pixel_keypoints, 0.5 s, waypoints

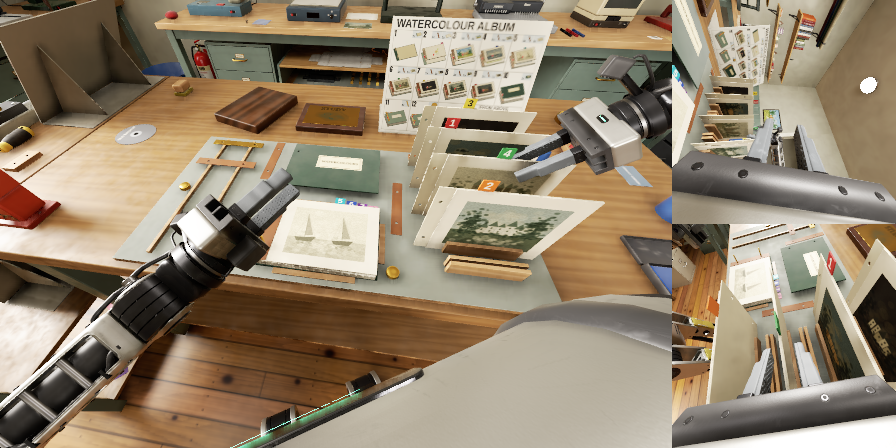R 325 -100 422, -70 36 62, 13 -78 61, 30. L -69 -50 327, 68 -70 21, -10 -38 -92, 30. Base. Head -20 52. Camera 434, 0 -62 -79

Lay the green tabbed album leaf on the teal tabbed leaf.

R778352502684420524680409481 L380538500 B500500500
